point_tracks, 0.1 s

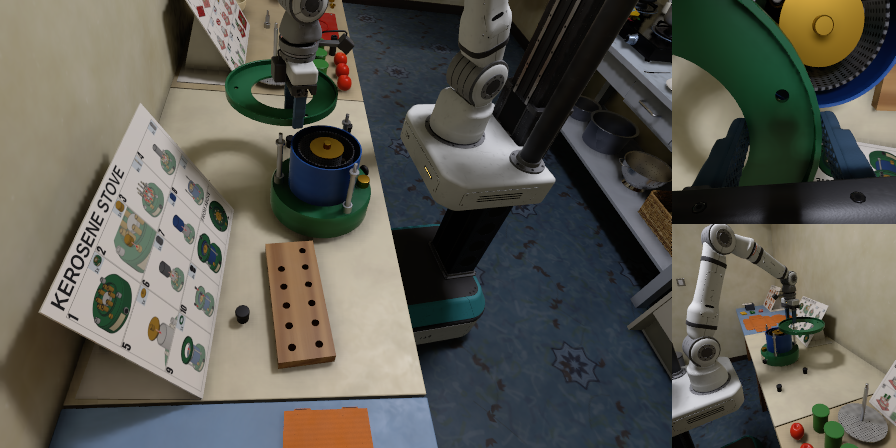R -85 -222 856, -13 67 73, 31 73 -61, 53. Base. Camera 722, 13 -67 -73
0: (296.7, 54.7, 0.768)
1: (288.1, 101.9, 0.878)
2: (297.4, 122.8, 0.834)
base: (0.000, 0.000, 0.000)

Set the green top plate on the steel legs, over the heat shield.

0: (322.0, 63.6, 0.733)
1: (310.5, 113.0, 0.840)
2: (320.1, 132.3, 0.802)
